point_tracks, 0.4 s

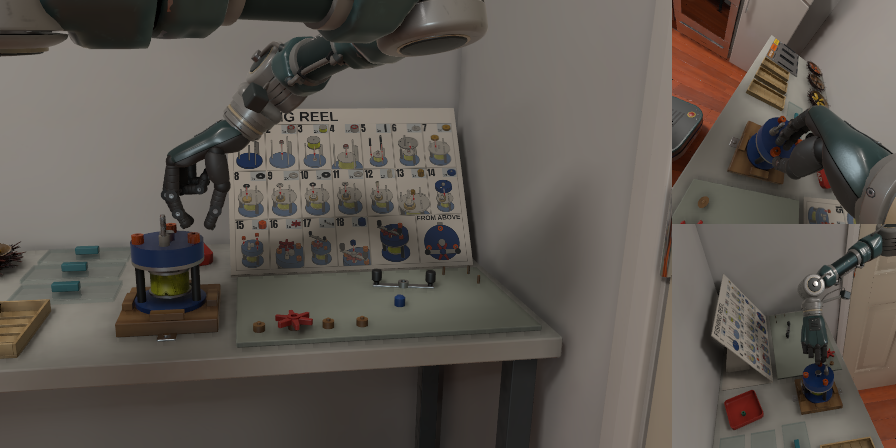R -192 -8 864, -8 97 21, -100 -9 0, 16, tips 13 26 125, 21 57 125, 4 57 125, -10 40 66, -22 39 59. Base. Camera 361, 1 -97 -26
0: (196.4, 127.9, 0.839)
1: (206.0, 218.5, 0.864)
2: (179.7, 216.2, 0.864)
3: (0.013, 0.026, 0.125)
4: (0.021, 0.057, 0.125)
5: (0.004, 0.057, 0.125)
6: (-0.010, 0.040, 0.066)
7: (-0.022, 0.039, 0.059)
base: (0.000, 0.000, 0.000)

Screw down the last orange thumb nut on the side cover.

0: (193.0, 120.2, 0.836)
1: (198.9, 208.7, 0.873)
2: (185.5, 211.3, 0.853)
3: (0.015, 0.036, 0.125)
5: (0.004, 0.056, 0.125)
6: (-0.010, 0.040, 0.065)
7: (-0.021, 0.039, 0.059)
